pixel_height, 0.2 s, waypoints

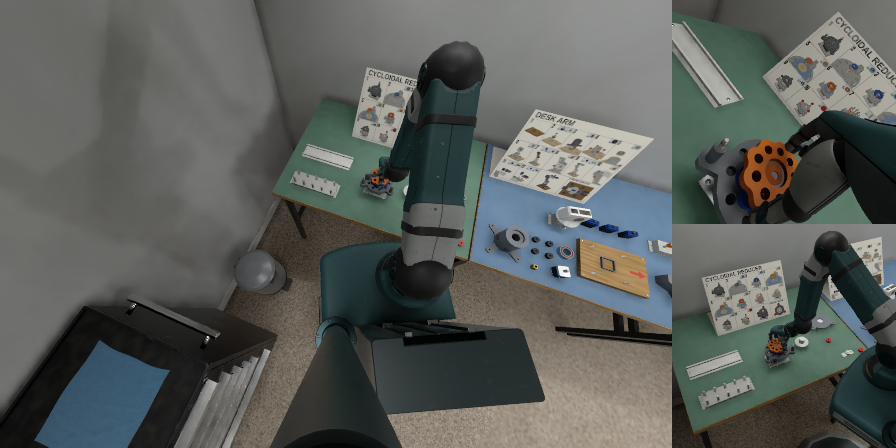R 190 820 538, -1 100 0, 10 0 99, 52, tips 15 1 125, 15 92 126, 7 44 63. Base. Camera 926, 0 93 36, 100 0 0

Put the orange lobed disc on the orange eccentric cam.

R379176101500500499485t501513501i500488501m500500500 B500500500
